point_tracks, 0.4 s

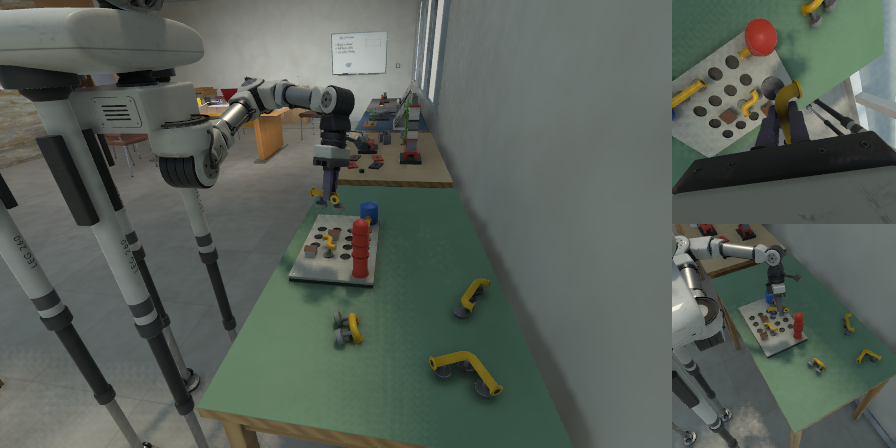R -17 -74 779, -9 97 24, -44 17 -88, 15. Base. Camera 538, -3 -88 -47
0: (332.6, 145.7, 0.751)
1: (331.5, 193.5, 0.794)
2: (325.3, 194.7, 0.764)
base: (0.000, 0.000, 0.000)

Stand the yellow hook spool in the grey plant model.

0: (350.2, 165.2, 0.800)
1: (349.8, 209.6, 0.837)
2: (348.8, 210.9, 0.817)
